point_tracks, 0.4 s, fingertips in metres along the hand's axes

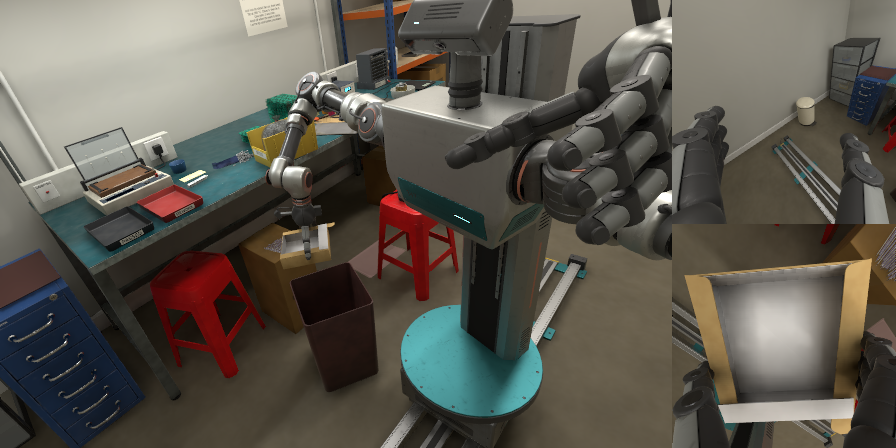R -94 60 1288, 10 84 53, -6 -52 85, 126, tips 0 -85 139, 23 84 140, 0 84 140, -23 84 140. L 123 -41 265, -86 52 4, -13 -28 95, 126, tips 0 76 145, 23 -74 147, 0 -74 147, -23 -74 147. Base. Camera 1318, -15 -84 -53
0: (302.4, 210.1, 1.225)
1: (307.3, 253.2, 1.226)
2: (307.4, 229.0, 1.350)
3 thumb: (0.000, -0.085, 0.139)
4 index: (0.023, 0.084, 0.140)
5 middle: (0.000, 0.084, 0.140)
6 ring: (-0.023, 0.084, 0.140)
10: (663.6, 73.6, 0.260)
11: (464.1, 154.0, 0.335)
12: (591.5, 183.8, 0.195)
13 thumb: (0.000, 0.076, 0.145)
14 index: (0.023, -0.074, 0.147)
15 middle: (0.000, -0.074, 0.147)
16 ring: (-0.023, -0.074, 0.147)
base: (0.000, 0.000, 0.000)

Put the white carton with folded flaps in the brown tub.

0: (315.7, 229.1, 1.237)
1: (325.9, 270.9, 1.238)
2: (315.3, 247.4, 1.360)
3 thumb: (0.000, -0.060, 0.148)
4 index: (0.023, 0.073, 0.145)
5 middle: (0.000, 0.072, 0.146)
6 ring: (-0.023, 0.070, 0.146)
10: (663.8, 73.7, 0.260)
11: (464.3, 153.9, 0.334)
12: (591.9, 183.7, 0.195)
